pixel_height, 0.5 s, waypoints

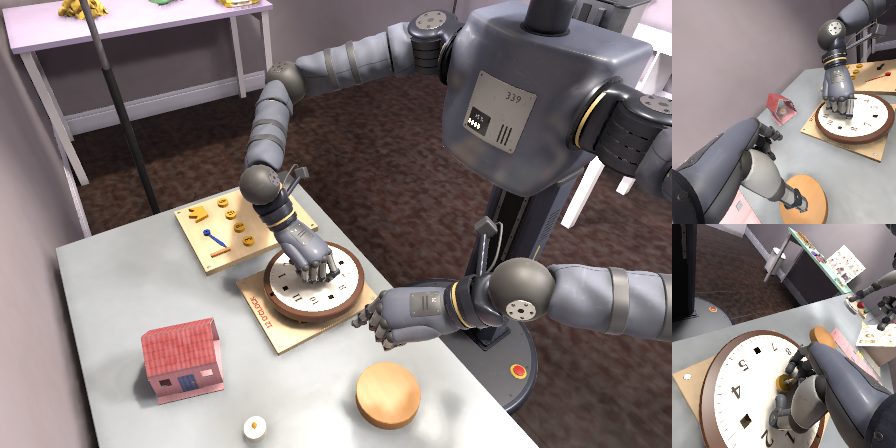R -37 690 596, 0 100 0, 83 0 -56, 20, tips 17 22 106, 17 71 108, 7 44 74, -10 40 66, -22 39 60. L 92 570 391, -14 96 23, 99 16 -3, 64, tips 15 7 124, 15 -99 126, 6 -44 74, -10 -40 66, -22 -39 59. Base. Camera 726, 1 68 74, 100 -1 0

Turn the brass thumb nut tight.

R314275033500373500494t500505500i500495500m500500500r500500500l500500500 L390326155500500500501t500500500i500498499m500500500r500500500l500500500 B500500500
